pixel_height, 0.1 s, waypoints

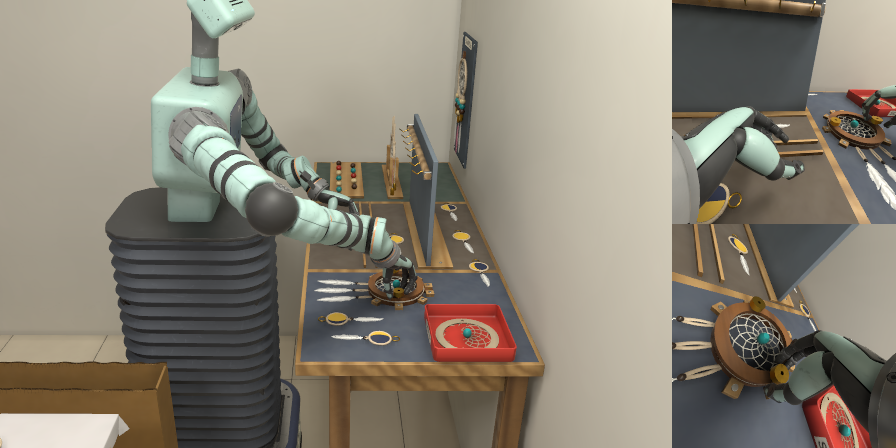R 142 763 1266, 0 100 -1, 80 1 60, 30, tips 12 18 104, 20 61 105, 5 61 106. L 29 720 1523, 18 67 -72, -97 0 -24, 20, tips 13 -17 105, 13 -62 105, 5 -36 62. Base. Camera 798, 0 42 91, 100 0 0

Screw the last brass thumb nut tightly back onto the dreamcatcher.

R398291035499450500500t500500500i500499500m500499500 L345225079500500500501t500500500i500500500m500500500 B500500500
